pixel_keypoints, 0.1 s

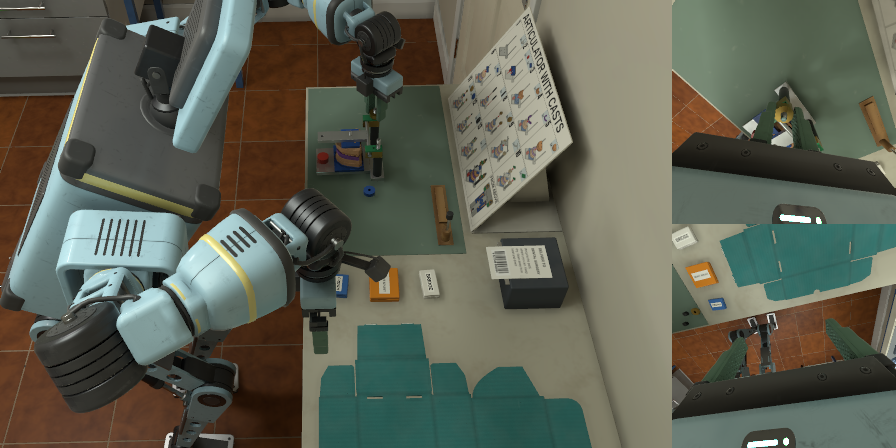R -23 131 1088, 1 63 78, 2 78 -63, 110. L 88 -249 1608, 2 62 79, 67 57 -47, 23. Base. Camera 1206, -1 -63 -78

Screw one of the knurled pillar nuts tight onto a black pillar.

L540267500541334503536327497 B500500500
